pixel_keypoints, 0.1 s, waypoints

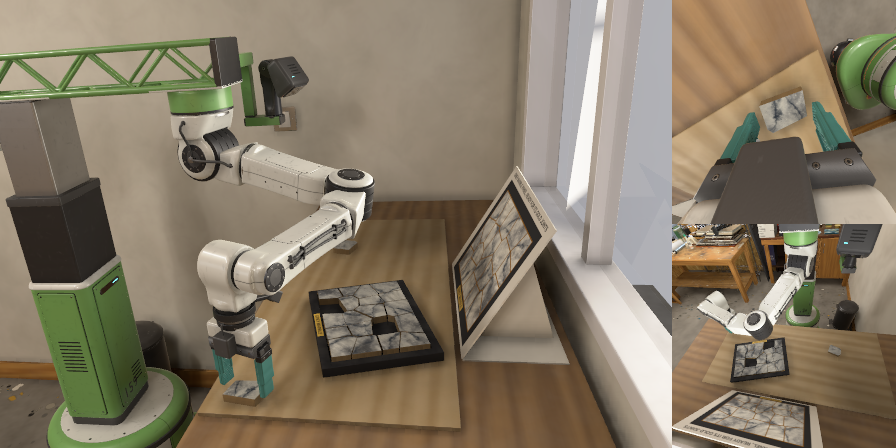R -158 275 918, 7 93 35, -87 -11 47, 77. Base. Camera 605, -7 -93 -35

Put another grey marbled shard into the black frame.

R400648502 B500501500
